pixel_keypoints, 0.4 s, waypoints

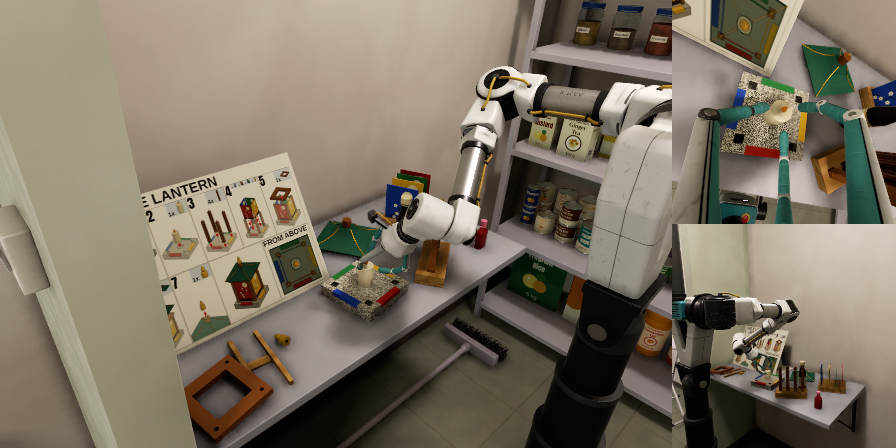R 90 97 1221, -33 39 86, 83 -31 46, 51, tips 0 -32 200, 27 16 200, -28 16 200. Base. Camera 808, 1 -86 -50

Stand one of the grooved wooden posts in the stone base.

R572505448544529466565520454t500504500i497499500m503499500 B500500500
